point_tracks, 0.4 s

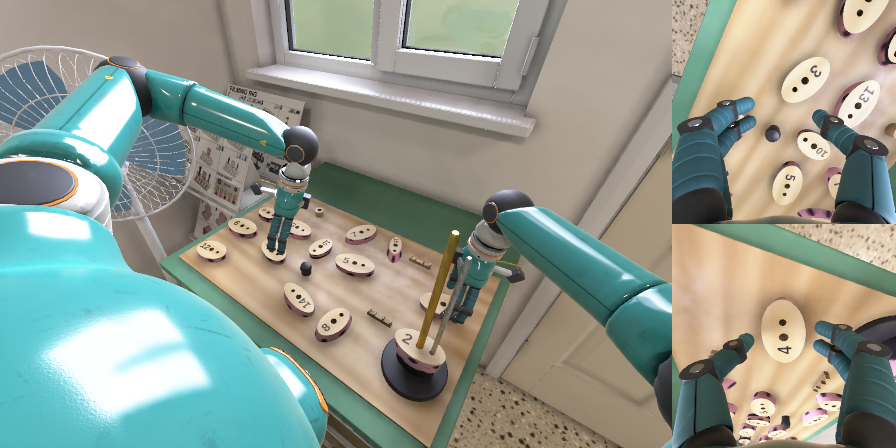R 241 156 628, -13 74 66, -30 60 -74, 67, tips 0 -43 146, 12 41 147, -12 42 147. L -125 29 704, -25 74 63, 16 -61 78, 64, tips 0 41 145, 12 -40 147, -12 -40 147. Base. Camera 564, -1 -78 -63
0: (475.6, 259.5, 0.549)
1: (450.9, 282.1, 0.660)
2: (450.2, 314.9, 0.596)
3: (0.000, -0.043, 0.146)
4: (0.012, 0.041, 0.147)
5: (-0.012, 0.042, 0.147)
10: (289.3, 194.5, 0.629)
11: (286.7, 224.5, 0.737)
12: (276.2, 247.4, 0.672)
13: (0.000, 0.041, 0.145)
14: (0.012, -0.040, 0.147)
15: (-0.012, -0.040, 0.147)
base: (0.000, 0.000, 0.000)

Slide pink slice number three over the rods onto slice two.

0: (475.6, 259.4, 0.549)
1: (450.9, 282.0, 0.660)
2: (450.1, 314.9, 0.596)
3: (0.000, -0.042, 0.146)
4: (0.012, 0.042, 0.147)
10: (265.7, 197.9, 0.682)
11: (286.1, 230.4, 0.779)
12: (259.9, 246.8, 0.730)
13: (0.000, 0.041, 0.146)
15: (-0.012, -0.040, 0.146)
